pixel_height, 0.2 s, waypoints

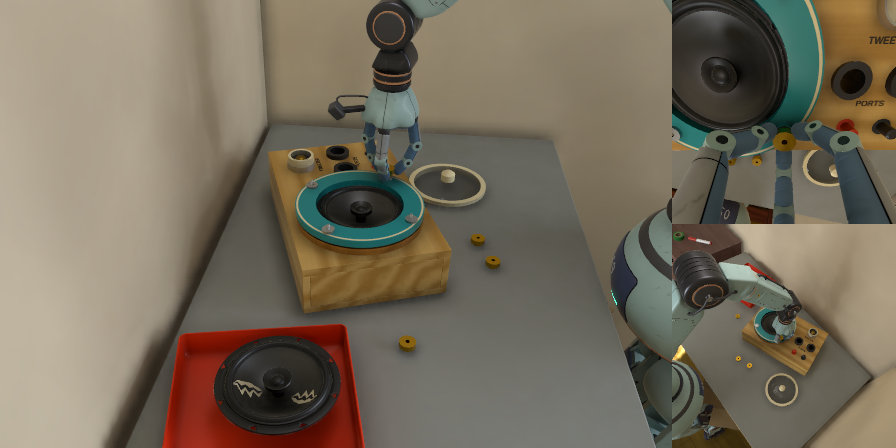R 90 551 951, 0 100 0, 30 0 95, 18, tips 0 -17 146, 15 9 146, -15 9 146. Base. Camera 688, 0 58 82, 100 -1 0

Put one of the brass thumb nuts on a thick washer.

R386167136501557500485t500509496i488495495m512493494 B500500500
